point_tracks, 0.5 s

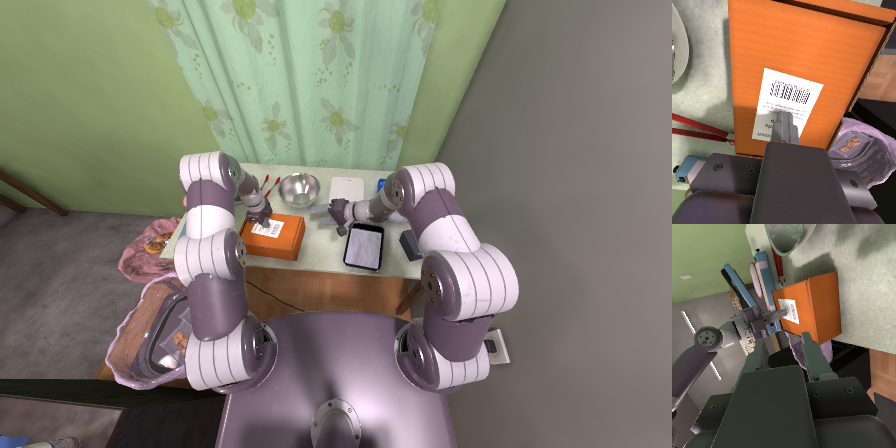R -61 -29 786, -84 6 54, 45 61 65, 50. L -282 2 897, 1 55 83, -16 82 -54, 0. Base. Head 0 55. Camera 1567, 0 -57 -82
0: (347.4, 212.0, 0.722)
1: (312.4, 208.4, 0.763)
2: (322.4, 221.0, 0.808)
10: (255.6, 205.0, 0.797)
11: (263.8, 225.7, 0.891)
12: (265.5, 221.5, 0.902)
base: (0.000, 0.000, 0.000)
head: (0.000, 0.959)

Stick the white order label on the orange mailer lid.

0: (347.5, 212.1, 0.721)
1: (312.5, 208.5, 0.763)
2: (322.5, 221.1, 0.808)
10: (260.2, 207.9, 0.804)
11: (267.8, 228.3, 0.898)
12: (269.5, 223.9, 0.909)
head: (0.002, 0.956)
